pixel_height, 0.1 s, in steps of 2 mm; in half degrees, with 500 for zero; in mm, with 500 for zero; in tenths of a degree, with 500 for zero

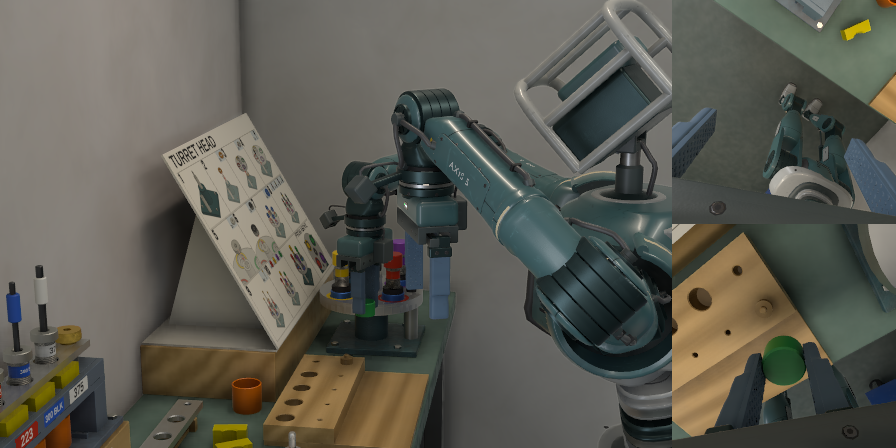R 44 551 1752, 0 100 -1, 52 1 86, 33. L 102 376 1234, 0 100 0, -16 0 99, 110. Base. Camera 1670, 0 23 97, 100 1 0

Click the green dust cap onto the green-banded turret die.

R361276576500500500492 L425292647 B500500500
